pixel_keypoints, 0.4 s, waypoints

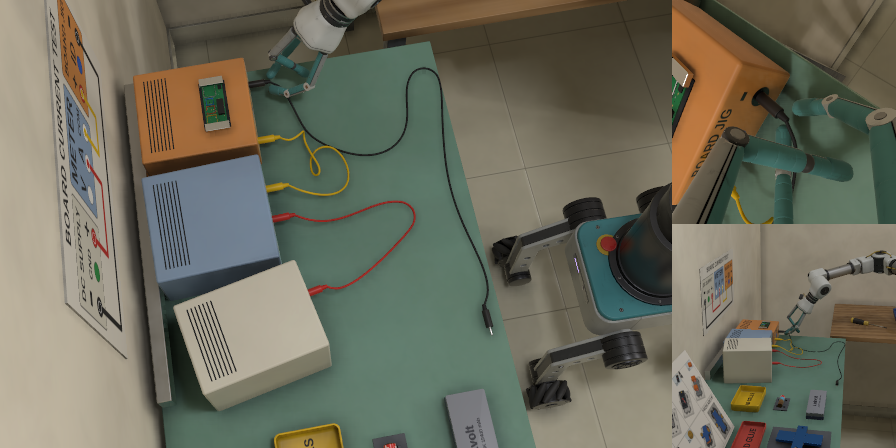R -116 -250 1514, -56 40 73, 81 8 58, 43, tips 0 53 155, 13 8 200, -14 7 200. Camera 1351, -2 -37 -93

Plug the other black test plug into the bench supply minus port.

R474214487422273486453280487t500500500i501500500m500500500
